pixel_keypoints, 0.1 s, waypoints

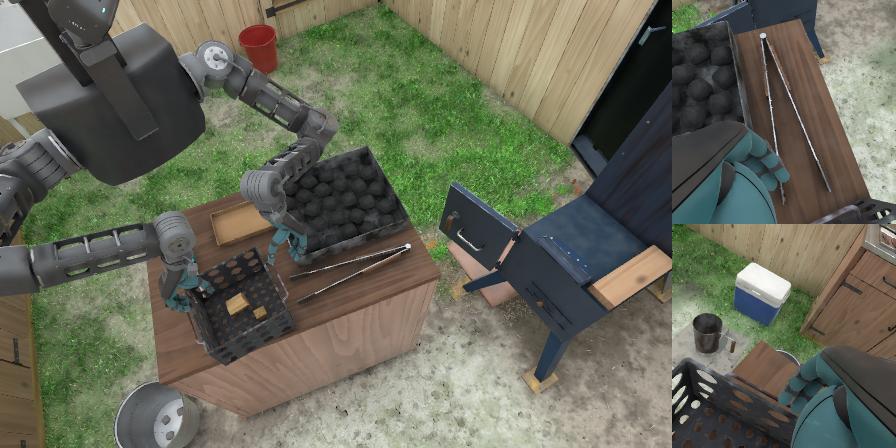R -345 183 956, 38 48 79, -82 57 5, 59, tips 15 10 125, 21 84 126, 4 84 126, -12 85 122. L -134 86 1000, -29 86 42, -76 6 -65, 60, tips 15 -9 124, 21 -84 126, 4 -84 126, -12 -85 122. Base. Camera 1870, -8 -53 -84

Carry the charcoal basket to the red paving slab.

R289615502348617473329649496t500499500i500500500m500500500r500500500 L454493502432554504454550499t500500500i500500500m500500500r500500500 B500500500
